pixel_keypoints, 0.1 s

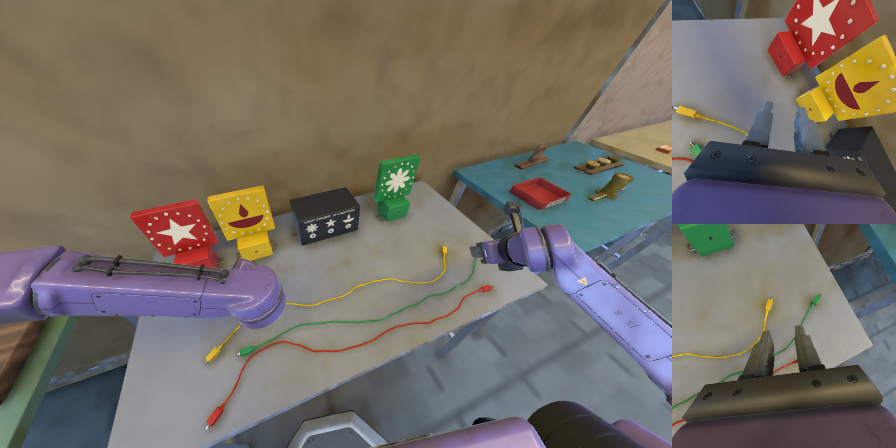R 392 70 598, 12 13 98, 98 -18 -9, 32. L -242 126 517, -57 7 82, 36 -87 33, 32. Base. Head -9 44. Camera 1412, 0 -72 -70

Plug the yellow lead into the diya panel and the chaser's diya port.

R668537526631539522651535521 L410595527397577509388611502 B500500500
